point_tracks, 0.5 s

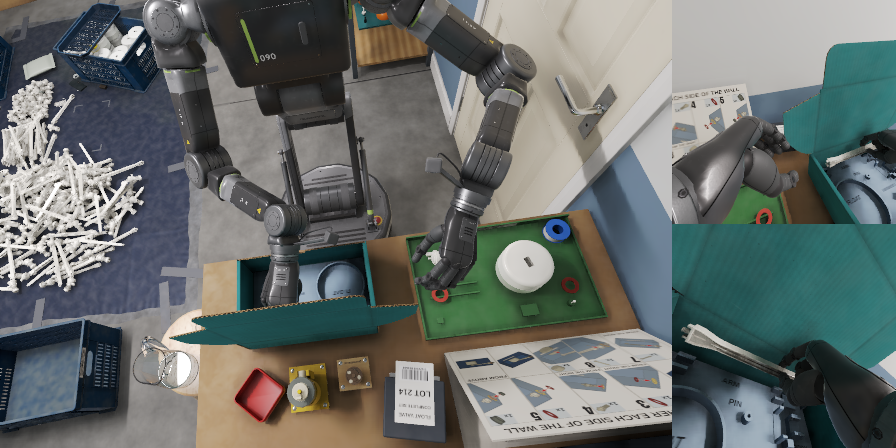R -94 208 863, 7 76 65, -15 65 -74, 0, tips 18 56 116, 23 78 127, 5 36 72, -9 33 67, -20 34 62. L 161 85 734, -48 56 68, -6 -79 61, 34, tips 15 -22 124, 21 -71 126, 4 -72 126, -13 -72 121, -27 -74 110. Base. Camera 1776, -11 -42 -90
0: (284.8, 280.4, 0.785)
1: (294.3, 311.8, 0.871)
2: (292.3, 319.2, 0.856)
3: (0.018, 0.056, 0.116)
4: (0.023, 0.078, 0.127)
5: (0.005, 0.036, 0.072)
6: (-0.009, 0.033, 0.067)
7: (-0.020, 0.034, 0.062)
10: (463.5, 233.7, 0.653)
11: (416.5, 255.6, 0.751)
12: (422.0, 280.0, 0.718)
13: (0.015, -0.022, 0.124)
14: (0.021, -0.071, 0.126)
15: (0.004, -0.072, 0.126)
16: (-0.013, -0.072, 0.121)
17: (-0.027, -0.074, 0.110)
base: (0.000, 0.000, 0.000)

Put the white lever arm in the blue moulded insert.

0: (289.0, 286.6, 0.815)
1: (297.8, 316.5, 0.900)
2: (295.9, 323.7, 0.885)
3: (0.018, 0.065, 0.111)
4: (0.022, 0.069, 0.126)
5: (0.005, 0.035, 0.073)
6: (-0.009, 0.032, 0.068)
7: (-0.018, 0.033, 0.063)
10: (463.7, 233.0, 0.653)
11: (416.7, 255.0, 0.750)
12: (422.2, 279.3, 0.717)
